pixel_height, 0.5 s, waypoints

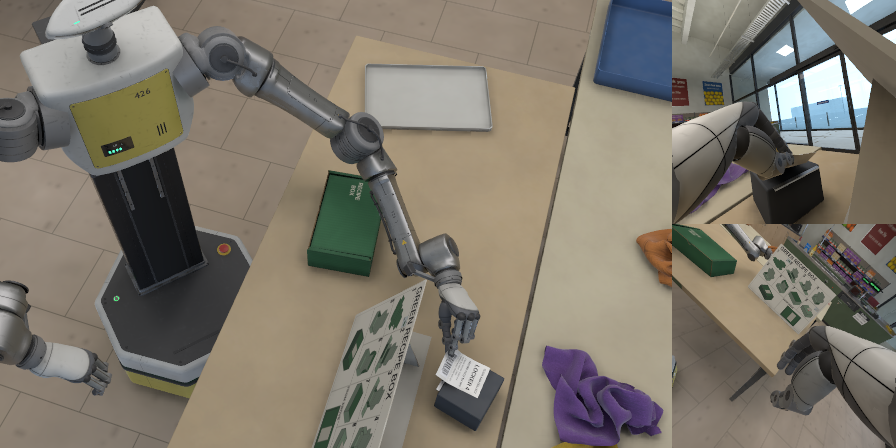R -497 1481 601, -1 100 1, 99 1 -10, 34, tips 14 26 134, 25 76 135, 7 76 136, -12 77 131. L 270 1589 712, -12 60 -79, -49 65 58, 0, tips 18 -45 133, 18 -54 135, 7 -48 68, -11 -47 60. Base. Camera 1713, 1 83 55, 100 -1 0

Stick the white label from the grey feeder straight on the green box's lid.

R085377232500500500499t500499500i500500500m501500500 L458333184501501500501t500487495i503519491m500500500r500501500 B500500500
